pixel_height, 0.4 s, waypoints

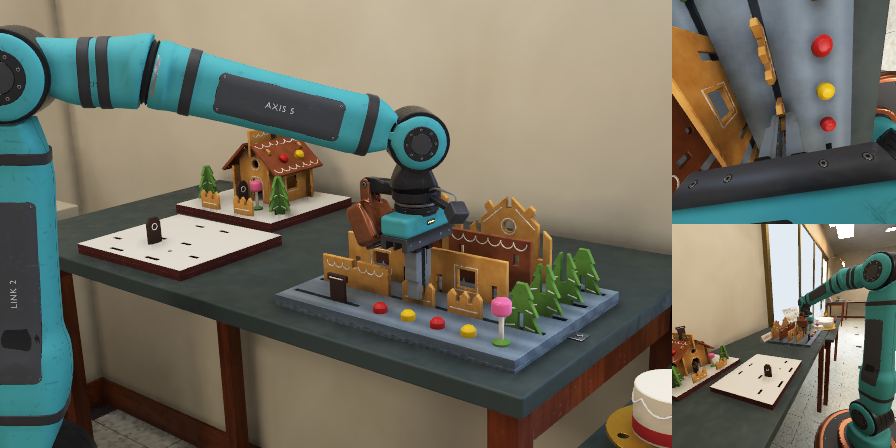R 101 439 1211, 0 100 0, -66 0 -75, 7. Camera 474, -1 27 96, 100 4 0

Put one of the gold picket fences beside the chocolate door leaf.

R417276053500500500501
